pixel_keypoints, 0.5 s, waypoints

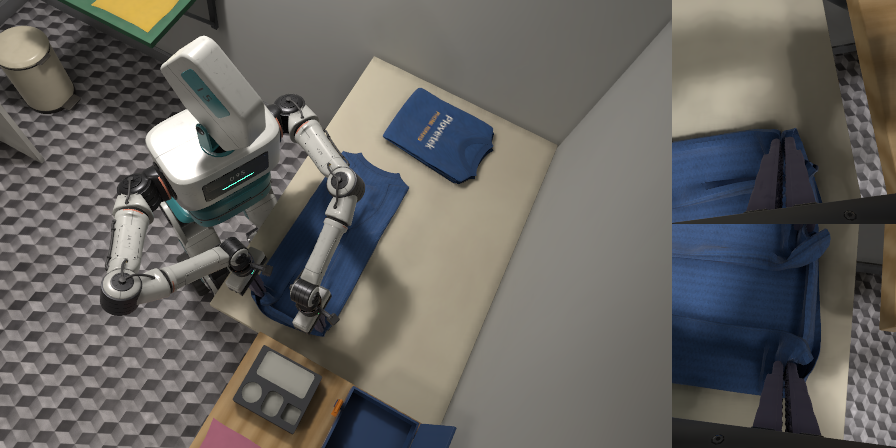R -230 203 1616, 15 51 85, -49 78 -38, 4. L -47 305 1590, 13 49 86, -49 79 -38, 5. Base. Camera 2405, 9 -40 -91

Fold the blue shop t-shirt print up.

R418550481432572482429578484 L485607480489632484493625482 B500500500
